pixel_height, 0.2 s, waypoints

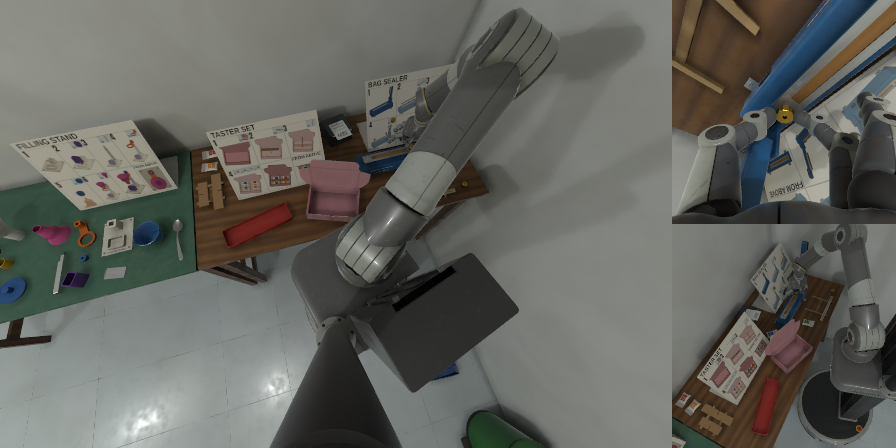R 342 808 691, 13 98 17, -80 0 59, 21, tips 0 -22 175, 30 100 174, 0 22 177, -30 105 171. Camera 912, 0 93 36, 100 0 0

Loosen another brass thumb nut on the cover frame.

R411145104500529501503t500498500i500503498m500502500r500502499
